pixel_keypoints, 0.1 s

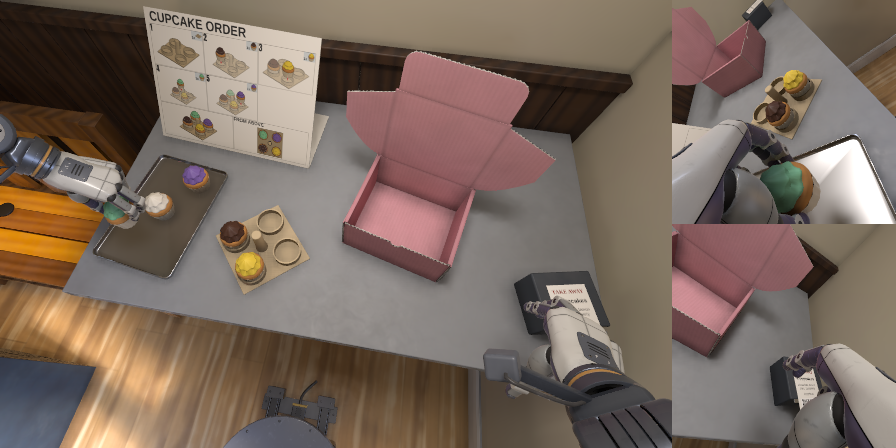R 257 167 447, 0 45 89, 49 -77 39, 96, tips 15 -12 123, 23 106 124, 6 106 125, -10 40 66, -21 39 60. L -428 -25 660, -1 45 89, -100 -7 3, 45, tips 15 -13 124, 24 -73 125, 6 -73 125, -10 -41 57, -22 -41 52. Base. Camera 710, 0 -45 -89

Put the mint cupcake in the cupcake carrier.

R747662501t500500500i500500500m500500500r500500500l500500500 L282423509304474507328477508t501489499i500505499m500505499r500499499l500499499 B500500500
